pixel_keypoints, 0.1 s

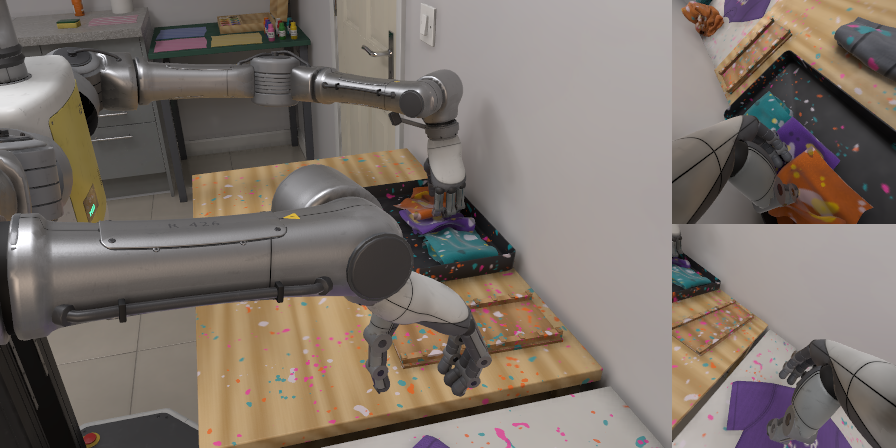R 84 158 619, -4 87 48, 97 -7 21, 59, tips 12 13 134, 25 88 135, 7 88 135, -11 89 131. L 210 -49 1225, 4 54 84, -21 -82 54, 32, tips 15 -27 134, 25 -75 135, 6 -75 135, -11 -75 131. Base. Camera 1427, -4 -87 -49

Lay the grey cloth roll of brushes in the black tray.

R591580500541727499614713501t500500500i500499500m500500500r500499500 L606406495595445496604478493t500503500i500497500m500497500r500497500 B500500500
